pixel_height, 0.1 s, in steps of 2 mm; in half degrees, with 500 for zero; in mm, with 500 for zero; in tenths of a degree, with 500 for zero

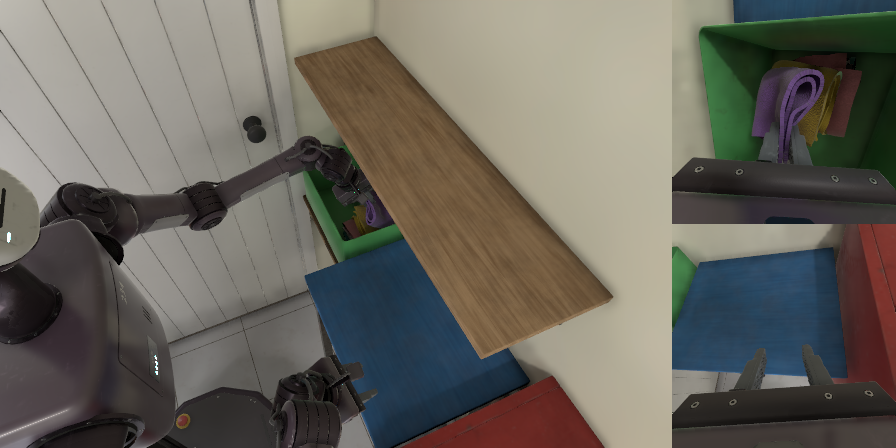R 14 869 272, 54 75 39, 49 10 -87, 46. L 51 946 804, 41 89 17, -83 45 -33, 11. Base. Camera 1800, -4 79 61, 100 5 0

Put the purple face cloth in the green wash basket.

R362380465500500500500 L366202425499500502495 B500500500
